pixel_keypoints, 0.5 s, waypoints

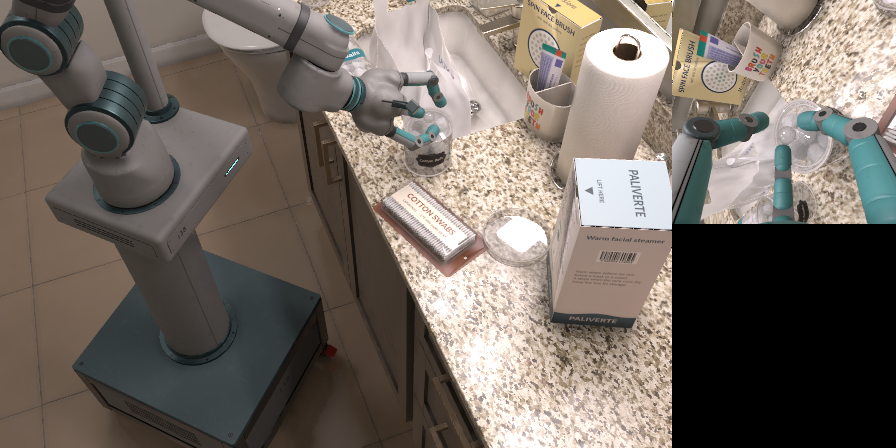R 171 -202 1310, 77 9 63, -49 71 50, 39, tips 0 -30 179, 26 13 178, -26 13 178. Camera 1036, -8 -62 -78

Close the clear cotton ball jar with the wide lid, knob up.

R522295461582295462562338465t500501500i500502501m501501500
